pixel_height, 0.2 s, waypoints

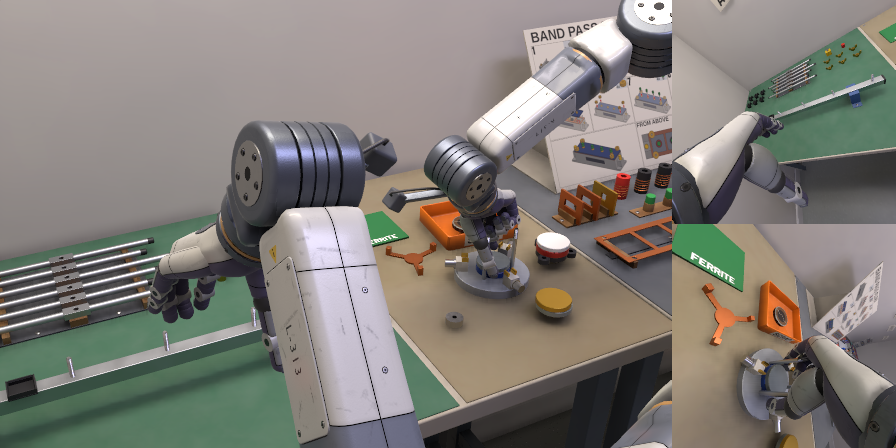R 231 624 976, 36 93 -7, 19 0 98, 38, tips 15 10 125, 15 84 125, 6 43 73, -10 42 61, -22 40 56. L -91 424 545, 0 100 0, 72 0 -70, 96, tips 15 12 123, 21 -106 124, 4 -106 125, -13 -107 122, -28 -104 102. Base. Camera 665, 0 50 86, 100 1 0

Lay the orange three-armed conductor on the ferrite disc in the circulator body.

R493239068500500500501t500500500i500500500m500501502r500500501l500500501 L235327241 B500500500
